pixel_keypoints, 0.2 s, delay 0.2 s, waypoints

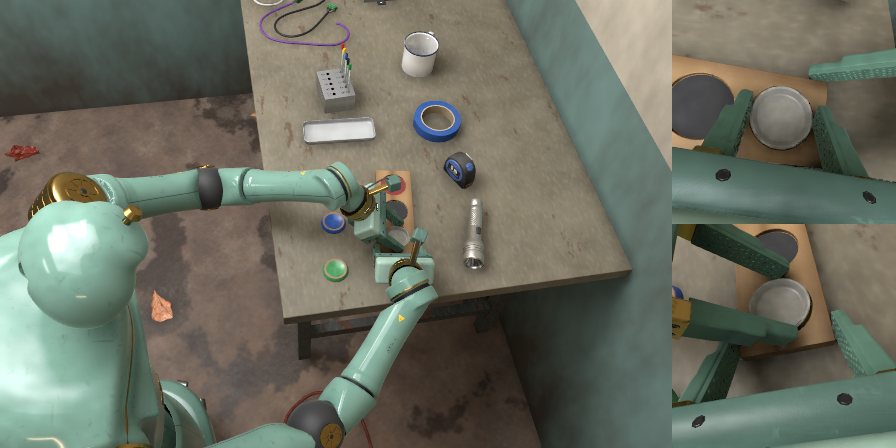R 130 55 1297, -2 -33 94, 100 2 3, 80. L 129 21 1306, 63 44 64, -5 84 -54, 54. Camera 1142, 4 -53 -85

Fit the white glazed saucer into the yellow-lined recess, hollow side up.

R568572501539537501582538501 L526474501560540499560489503
